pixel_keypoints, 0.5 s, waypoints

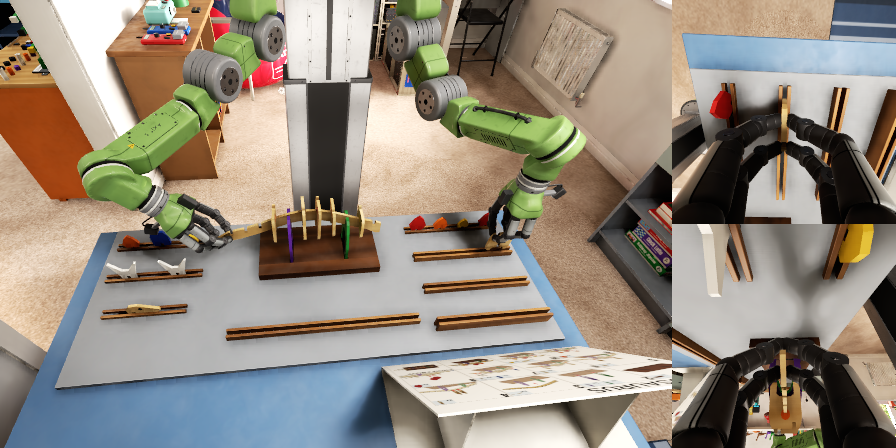R -256 34 789, 61 48 63, -11 -73 67, 0, tips 18 -5 145, 18 4 145, -18 7 146, -18 -8 146. L 391 22 825, -3 68 73, 12 73 -67, 0, tips 18 8 145, 18 -8 146, -18 -7 146, -18 8 146. Base. Camera 698, 4 -68 -74

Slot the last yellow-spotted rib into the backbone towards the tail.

R338481500386526500387516500t500524486i500467476m500463474r500535477 L652436414638504424632495424t500476485i500535476m500536474r500464475
